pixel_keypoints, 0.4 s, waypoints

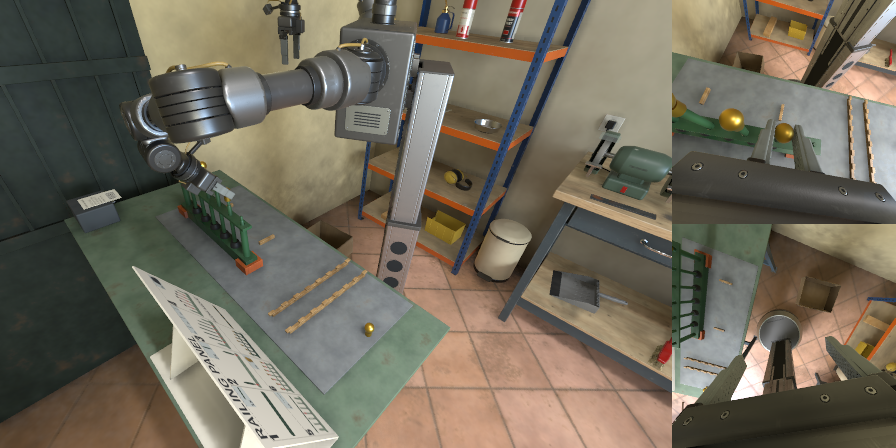R -155 -573 1097, -6 80 60, 21 -57 79, 110. L -303 -89 879, 41 34 84, 72 45 -53, 24. Base. Camera 710, 6 -80 -60

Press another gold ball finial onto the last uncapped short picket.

R453189500 L357426508392458515389453500 B499500500
